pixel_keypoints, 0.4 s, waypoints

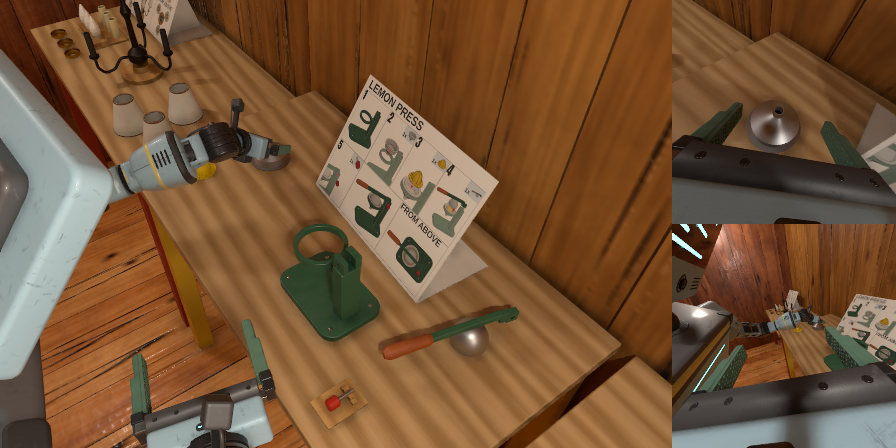R -155 139 611, -33 -63 71, 94 -28 19, 110. L -176 -203 1384, 37 -14 92, 90 31 -31, 110. Base. Camera 927, 0 -69 -72

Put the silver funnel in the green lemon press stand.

R378835500 L409392540455401537411380536
